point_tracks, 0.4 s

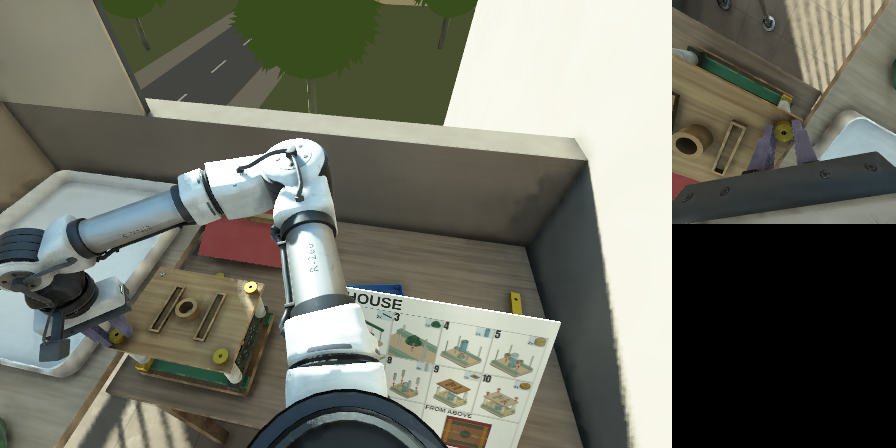R -396 199 560, 0 68 73, -86 37 -35, 23. Base. Camera 718, 0 -68 -73
0: (75.0, 299.7, 0.473)
1: (128.5, 327.5, 0.568)
2: (101.9, 339.3, 0.553)
base: (0.000, 0.000, 0.000)

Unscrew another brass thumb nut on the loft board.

0: (74.9, 299.8, 0.473)
1: (128.7, 319.5, 0.579)
2: (101.1, 348.1, 0.542)
